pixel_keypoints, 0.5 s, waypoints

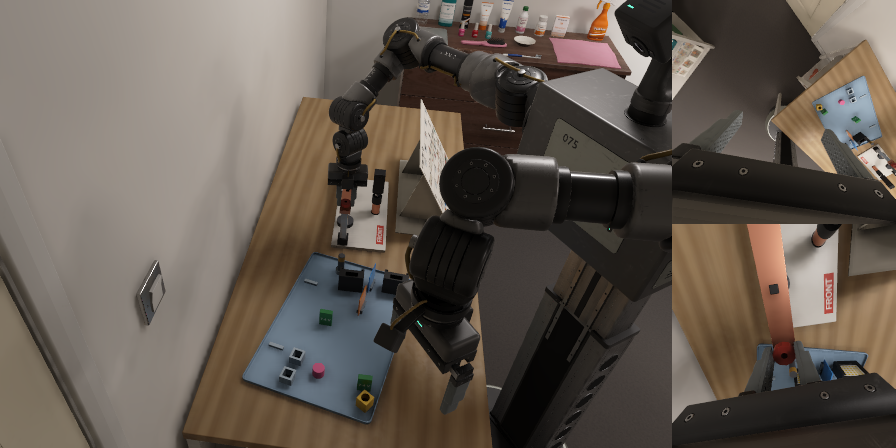R 29 -67 1593, -5 75 66, 100 5 1, 28. L 115 191 723, -5 75 66, -46 -60 65, 110. Base. Camera 1952, 5 -75 -66

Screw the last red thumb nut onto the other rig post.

R511415500507459508511470492 L601625499 B500500500
